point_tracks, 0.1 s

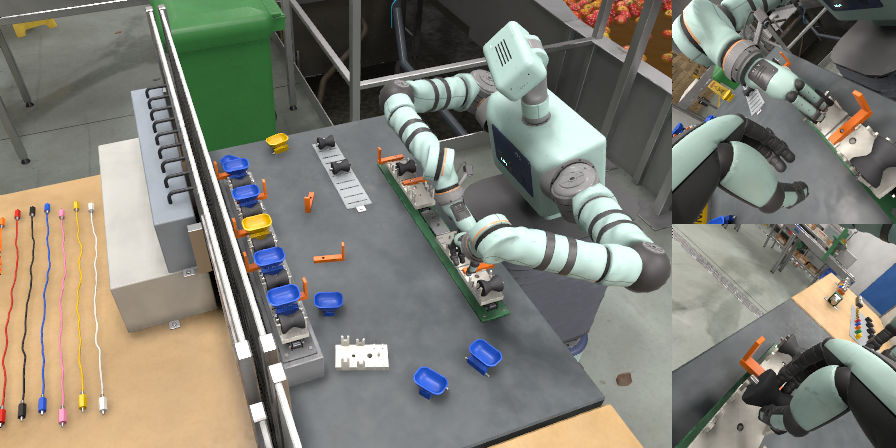R 301 45 1359, 15 69 71, 39 62 -69, 20, tips 13 22 104, 18 54 105, 4 55 105. L 271 88 1239, 6 72 69, 35 64 -69, 22, tips 13 -22 104, 17 -57 105, 3 -57 105. Base. Camera 1904, -2 -73 -68
0: (465.9, 205.6, 1.274)
1: (460.8, 237.2, 1.373)
2: (470.1, 248.3, 1.345)
3: (0.013, 0.022, 0.104)
4: (0.018, 0.054, 0.105)
5: (0.004, 0.055, 0.105)
10: (469.2, 224.0, 1.156)
11: (468.9, 271.8, 1.225)
12: (458.8, 258.0, 1.254)
13: (0.013, -0.022, 0.104)
14: (0.017, -0.057, 0.105)
15: (0.003, -0.057, 0.105)
base: (0.000, 0.000, 0.000)

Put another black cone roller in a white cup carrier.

0: (469.7, 206.1, 1.281)
1: (462.6, 240.7, 1.373)
2: (468.6, 247.8, 1.356)
3: (0.015, 0.044, 0.097)
4: (0.017, 0.041, 0.101)
5: (0.004, 0.047, 0.102)
10: (469.5, 223.8, 1.156)
11: (469.2, 271.7, 1.224)
12: (459.0, 257.9, 1.254)
15: (0.003, -0.056, 0.105)
